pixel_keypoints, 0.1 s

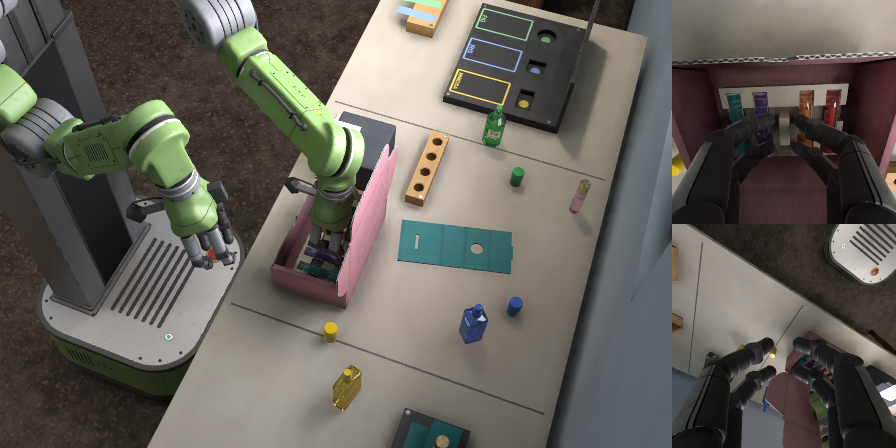R -182 39 1256, 22 61 76, -17 -75 64, 20, tips 18 -18 147, 18 18 147, -18 18 147, -18 -18 147. L -2 28 1476, 0 55 83, 42 -75 51, 20, tips 18 18 147, 18 -18 147, -18 -18 146, -18 18 147. Base. Camera 2094, 0 -55 -83

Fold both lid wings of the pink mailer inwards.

R358468497389551501385524498i500500500m500500500r500499500 L496447482502492484490521482t500500500i500500500m500500500r500501500 B500500500
